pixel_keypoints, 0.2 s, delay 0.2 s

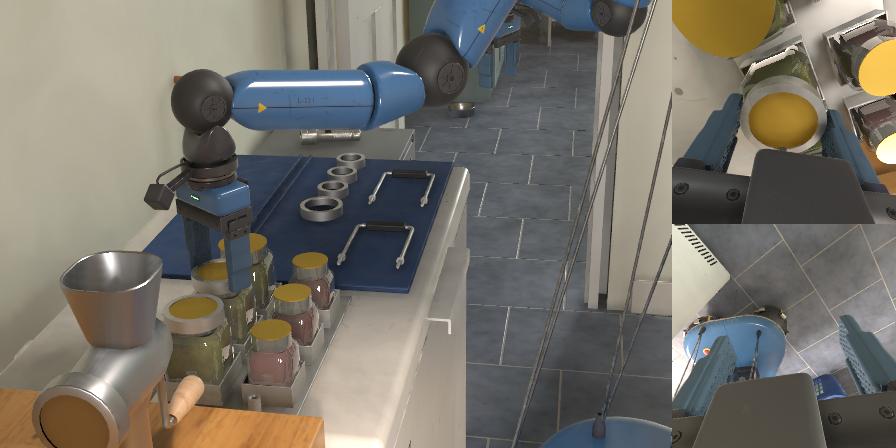R 347 -315 2185, 5 92 40, 62 -34 71, 94. L -148 59 1303, 5 92 40, 68 26 -69, 71. Base. Camera 677, -5 -92 -40

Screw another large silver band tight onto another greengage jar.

R661195500 L375438500409589496360550505 B500500500
